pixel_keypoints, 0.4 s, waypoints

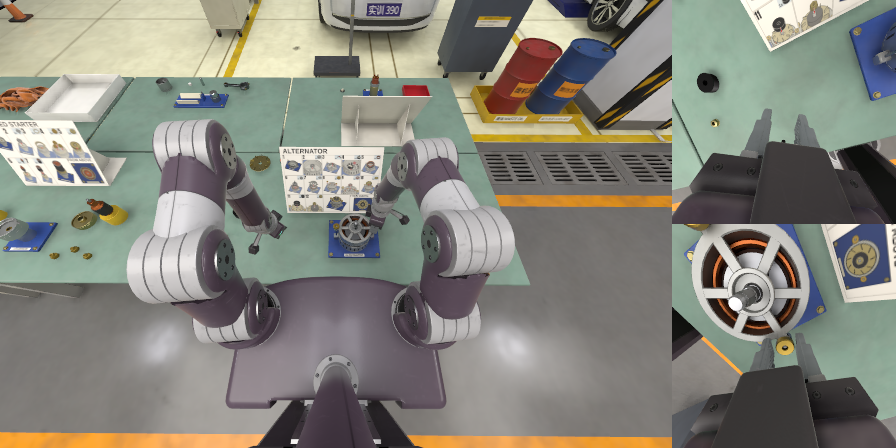R 154 8 883, 0 46 89, 34 -84 43, 33. L -216 12 814, -4 11 99, 82 57 -3, 35. Base. Head 0 62. Camera 911, 0 -47 -88

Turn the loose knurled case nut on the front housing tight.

R543478499537505507538498491 L431498500446510500434497500 B499500500 E500500
